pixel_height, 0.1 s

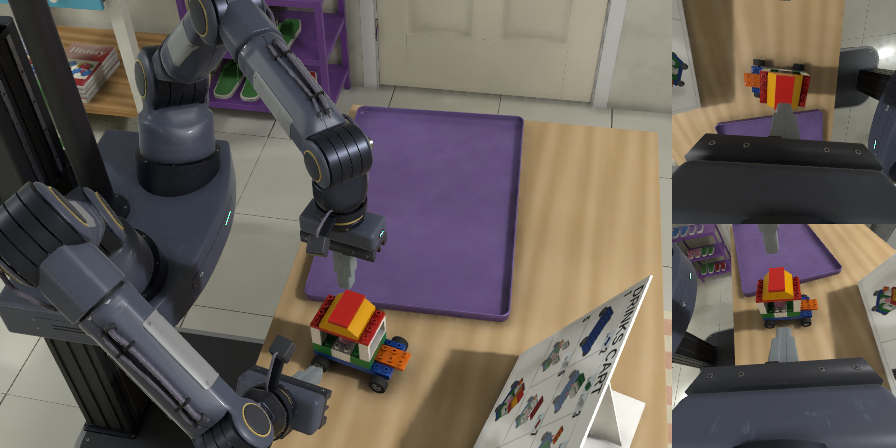R -99 961 672, 33 57 75, 91 0 -41, 0. L -49 916 807, -2 100 -4, -90 0 43, 0. Base. Camera 1093, -5 71 71, 100 7 0

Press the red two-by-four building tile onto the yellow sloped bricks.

R305378147500499500540 L352253202484500508540 B500500500
